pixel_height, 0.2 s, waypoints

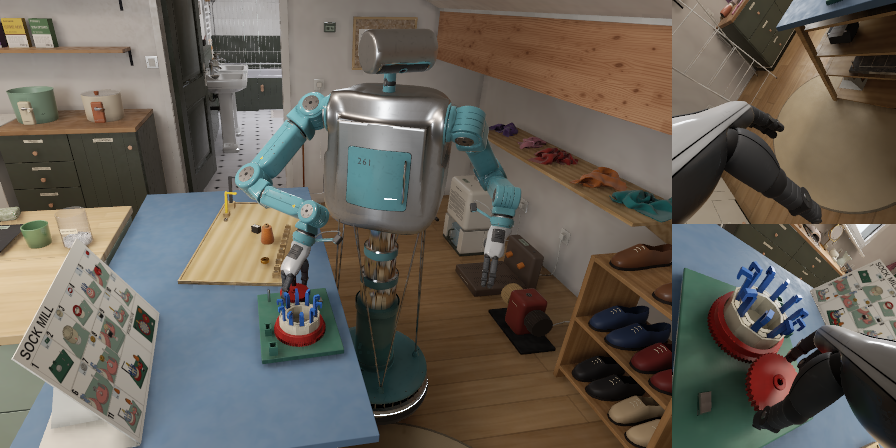R -106 728 1014, -4 100 4, -55 2 -83, 50, tips 16 3 125, 15 91 126, 7 45 63. L 455 704 1093, 2 99 15, 29 -14 94, 96, tips 15 12 123, 21 -106 124, 4 -106 125. Base. Camera 794, 1 45 89, 100 -1 0

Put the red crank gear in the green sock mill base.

R293291060500500500485t501517500i501483500m500500500 B500500500
